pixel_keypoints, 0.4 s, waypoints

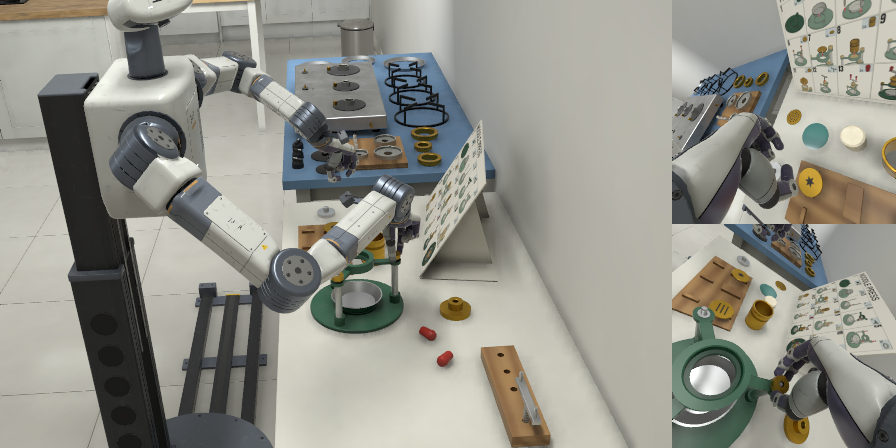R 133 65 1809, 4 88 46, 24 -46 85, 18, tips 15 29 124, 24 62 125, 6 63 125, -10 40 64, -21 40 58. L 18 -117 2102, 4 88 47, -67 37 -64, 12, tips 17 -28 107, 17 -66 108, 7 -44 74, -10 -40 66, -21 -39 59. Base. Camera 1047, -4 -88 -47

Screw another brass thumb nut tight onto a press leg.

R557471500554544504559537496t504531488i496484494m500485493r500500495l500500496 L504370500503435501509431499t500500500i500500500m500500500r500500500l500500499 B500501500
